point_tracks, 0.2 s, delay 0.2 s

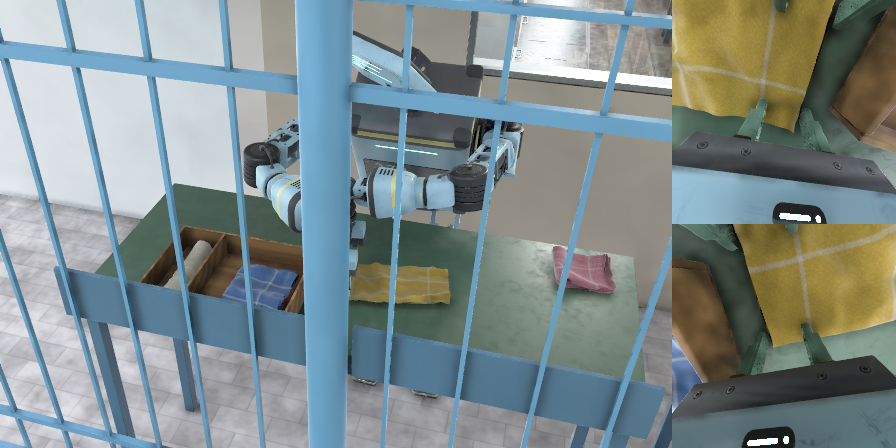R -1 168 1765, 4 80 60, 99 6 -14, 48. L 18 104 1855, 1 87 49, -99 -7 14, 46. Base. Camera 1170, 0 -82 -58
0: (332.6, 253.2, 1.693)
1: (321.2, 289.3, 1.770)
2: (348.0, 291.3, 1.760)
10: (341.9, 222.8, 1.797)
11: (329.6, 261.9, 1.860)
12: (354.6, 263.8, 1.851)
base: (0.000, 0.000, 0.000)

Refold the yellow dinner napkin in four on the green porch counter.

0: (332.6, 254.9, 1.696)
1: (321.2, 290.9, 1.773)
2: (348.0, 293.0, 1.763)
10: (341.8, 224.8, 1.799)
11: (329.6, 263.8, 1.862)
12: (354.5, 265.7, 1.853)
